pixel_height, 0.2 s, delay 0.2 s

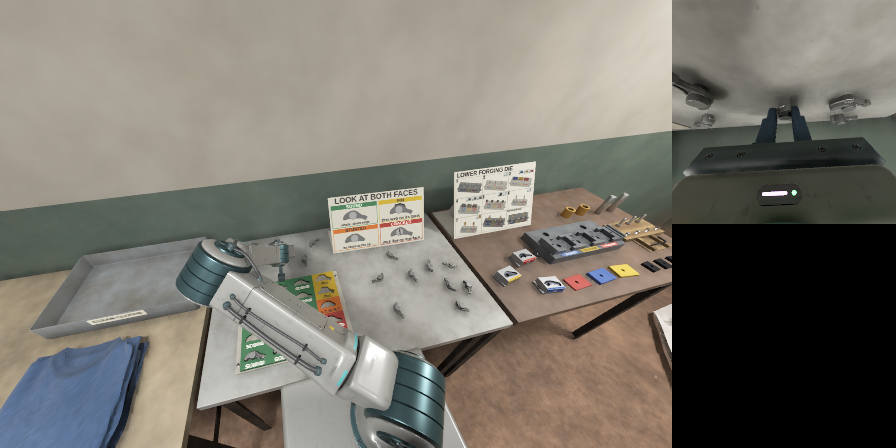R -229 761 636, -18 75 64, -96 0 -27, 20. Base. Camera 787, 0 68 73, 100 0 0

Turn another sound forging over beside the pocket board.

R284249058487495481498 B500500500
